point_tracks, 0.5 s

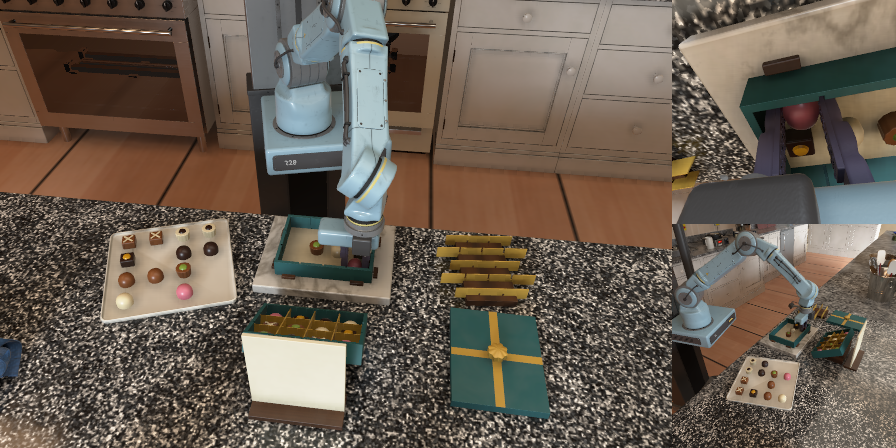R 47 71 1021, -1 76 65, -99 -9 10, 26. Base. Camera 761, 0 -76 -65
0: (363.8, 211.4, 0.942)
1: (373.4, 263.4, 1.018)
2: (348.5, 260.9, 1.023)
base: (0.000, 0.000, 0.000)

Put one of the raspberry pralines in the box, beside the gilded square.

0: (363.3, 213.5, 0.945)
1: (377.7, 265.6, 1.020)
2: (344.5, 262.4, 1.027)
